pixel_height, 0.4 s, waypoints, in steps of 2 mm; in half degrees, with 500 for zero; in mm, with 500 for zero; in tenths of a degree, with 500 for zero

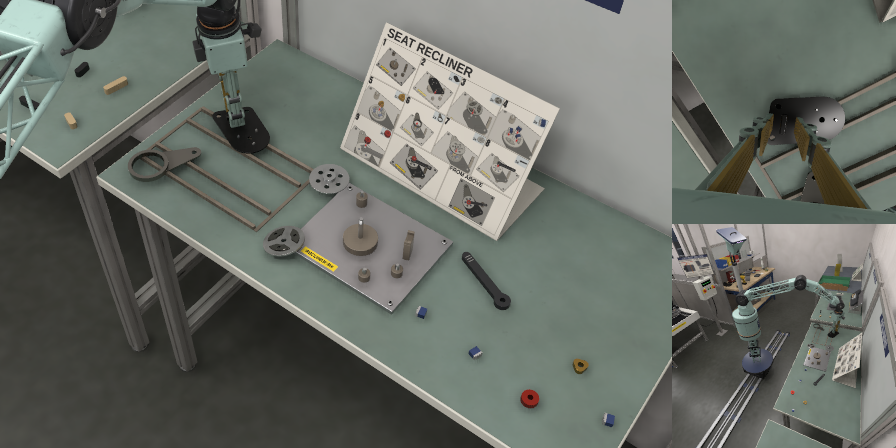R -230 1319 1445, 3 100 3, 29 1 -96, 44. Base. Camera 2242, 0 77 64, 100 0 0

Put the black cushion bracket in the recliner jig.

R233109461500500500460 B500500500
